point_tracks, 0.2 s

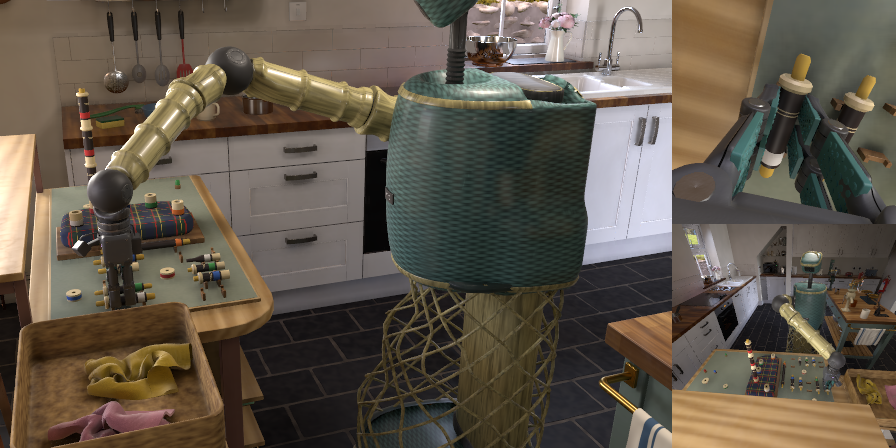R -449 149 1518, -1 93 37, -34 -35 87, 19. Base. Camera 741, 1 -93 -36
0: (115.1, 241.3, 1.473)
1: (121.9, 298.0, 1.500)
2: (120.3, 289.8, 1.535)
base: (0.000, 0.000, 0.000)

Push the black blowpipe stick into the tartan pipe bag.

0: (115.5, 240.8, 1.474)
1: (121.8, 295.6, 1.509)
2: (121.0, 291.3, 1.527)
